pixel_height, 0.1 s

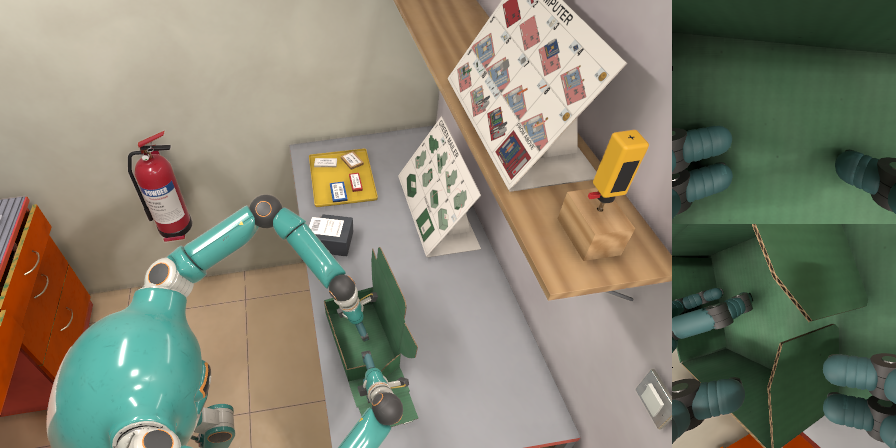R 17 1334 698, -17 63 76, 14 78 -62, 40, tips 0 -29 129, 12 28 130, -12 28 130. L 3 1394 875, 20 98 10, 33 3 -94, 56, tips 0 37 134, 12 -36 136, -12 -36 136. Base. Camera 1404, -4 73 68, 100 5 0

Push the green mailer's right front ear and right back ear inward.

R377369063496489492501t500500500i500501500m500500500 L359326000498500500501t500500501i500498499m500502504 B500500500
